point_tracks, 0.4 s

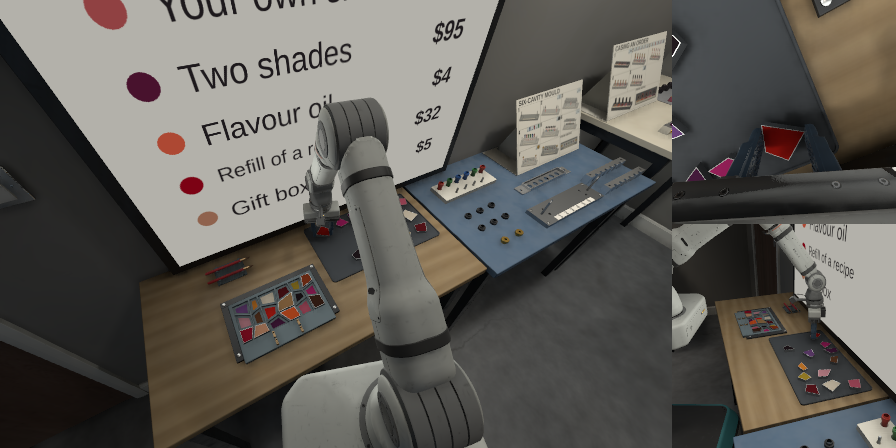R -46 26 979, 0 67 74, -99 9 -8, 45. Base. Camera 774, 0 -67 -74
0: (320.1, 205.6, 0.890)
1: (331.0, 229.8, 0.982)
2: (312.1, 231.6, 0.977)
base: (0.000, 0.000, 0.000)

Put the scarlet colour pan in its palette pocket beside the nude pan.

0: (311.8, 207.4, 0.839)
1: (322.6, 233.8, 0.928)
2: (305.6, 233.6, 0.928)
